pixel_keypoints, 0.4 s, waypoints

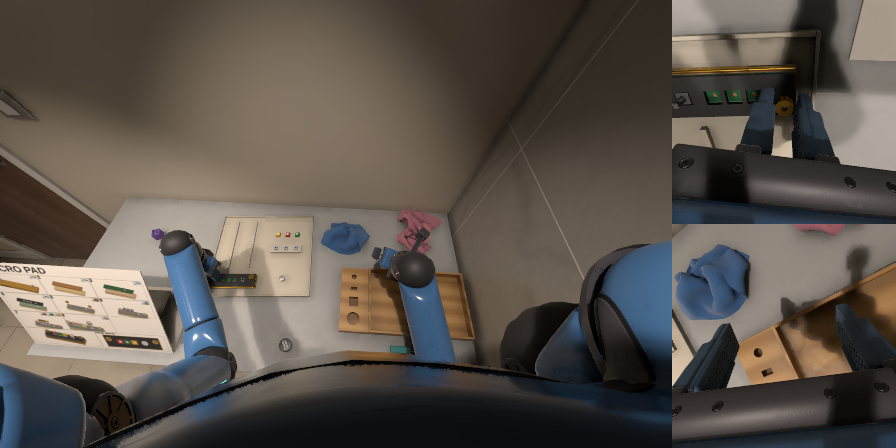R 163 103 739, 2 4 100, 92 39 -3, 94. L -405 173 837, 0 54 84, -98 -18 11, 21. Base. Camera 840, 0 -54 -84

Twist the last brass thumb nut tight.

R564558500 L361554500372583489383571511 B500500500
